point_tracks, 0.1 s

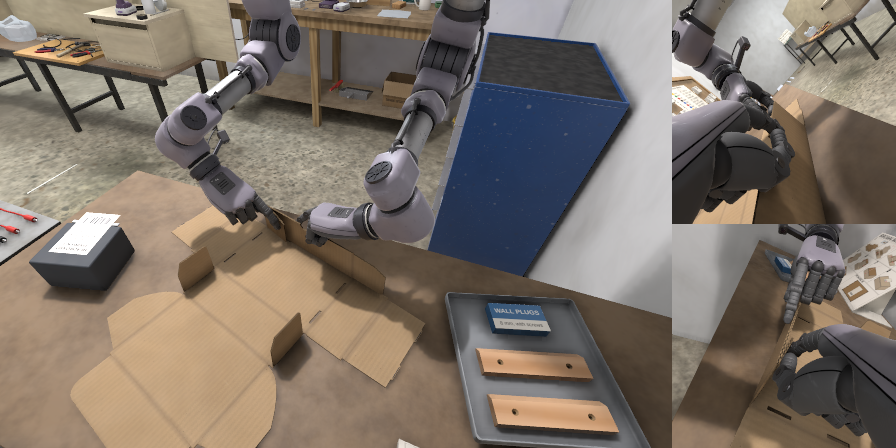R -185 -13 763, 16 63 76, 77 40 -50, 0, tips 33 78 95, 27 111 121, 5 40 64, -11 37 59, -27 36 54. L -35 40 698, -37 64 68, 80 59 -12, 0, tips 32 -78 95, 26 -110 122, 5 -40 63, -11 -38 59, -27 -36 54. Base. Camera 561, 1 -73 -69
0: (231.8, 178.3, 0.671)
1: (250.0, 215.4, 0.768)
2: (255.7, 218.9, 0.758)
3: (0.033, 0.078, 0.095)
4: (0.027, 0.111, 0.121)
5: (0.005, 0.040, 0.064)
6: (-0.011, 0.037, 0.059)
7: (-0.027, 0.036, 0.054)
10: (340.4, 203.0, 0.617)
11: (322.1, 245.2, 0.697)
12: (314.4, 239.4, 0.699)
13: (0.032, -0.078, 0.095)
14: (0.026, -0.110, 0.122)
15: (0.005, -0.040, 0.063)
16: (-0.011, -0.038, 0.059)
17: (-0.027, -0.036, 0.054)
base: (0.000, 0.000, 0.000)

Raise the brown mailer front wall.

0: (233.7, 170.5, 0.667)
1: (250.3, 210.6, 0.760)
2: (256.2, 213.9, 0.750)
4: (0.026, 0.112, 0.120)
10: (340.4, 206.5, 0.626)
11: (322.3, 247.4, 0.706)
12: (314.7, 241.7, 0.709)
13: (0.032, -0.078, 0.094)
14: (0.026, -0.110, 0.121)
15: (0.005, -0.040, 0.070)
16: (-0.011, -0.037, 0.060)
